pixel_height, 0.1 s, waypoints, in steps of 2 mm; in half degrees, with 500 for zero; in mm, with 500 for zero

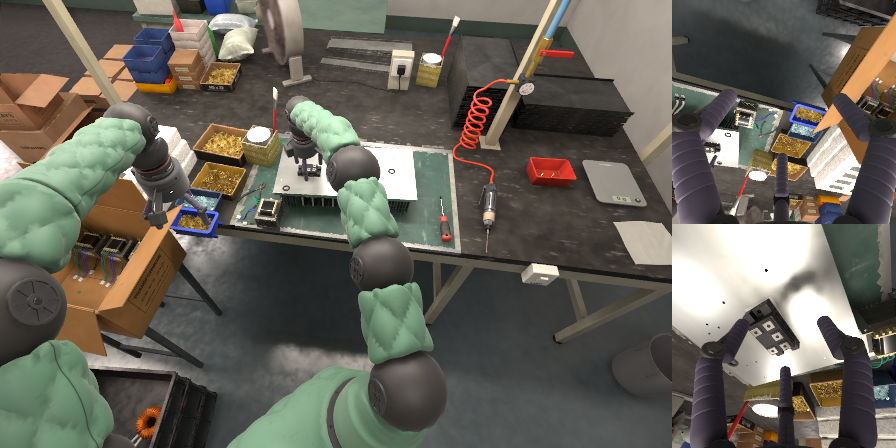R -93 781 778, 1 99 12, -7 12 -99, 78. L -339 593 439, 0 100 0, -80 0 -60, 102. Camera 1715, 0 82 57, 100 0 0

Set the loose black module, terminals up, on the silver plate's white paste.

R308158501499499501500 L185214561500500500500
